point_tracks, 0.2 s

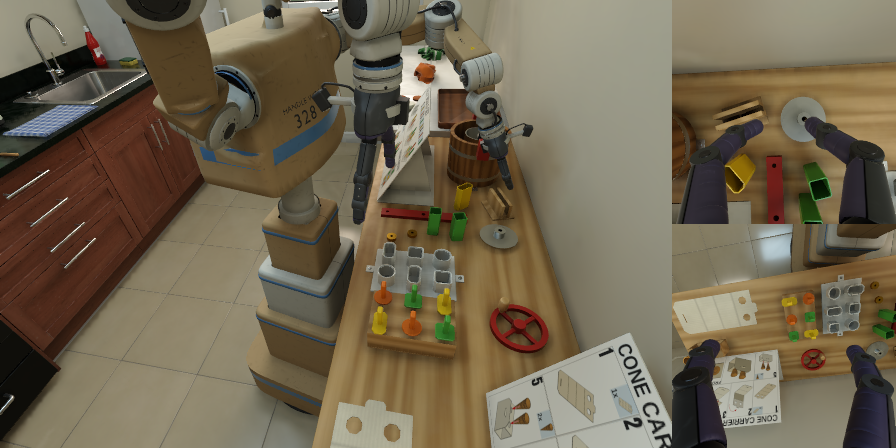R 60 -60 536, 6 76 65, 39 -62 68, 126, tips 0 -74 146, 0 74 147. L 473 -126 982, 49 72 49, -22 65 -73, 42, tips 0 30 146, 0 -29 146. Base. Camera 760, -6 -76 -65
0: (376.1, 105.5, 0.459)
1: (358.3, 212.3, 0.486)
2: (389.2, 159.2, 0.586)
3: (0.000, -0.074, 0.146)
4: (0.000, 0.074, 0.147)
10: (495.0, 141.0, 0.923)
11: (508.5, 183.7, 0.959)
12: (505.5, 171.1, 1.005)
13: (0.000, 0.030, 0.146)
14: (0.000, -0.029, 0.146)
base: (0.000, 0.000, 0.000)

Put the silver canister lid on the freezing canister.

0: (376.0, 105.9, 0.458)
1: (358.2, 212.7, 0.486)
2: (389.1, 159.4, 0.586)
10: (493.1, 162.4, 0.927)
11: (508.5, 203.6, 0.961)
12: (505.4, 190.2, 1.006)
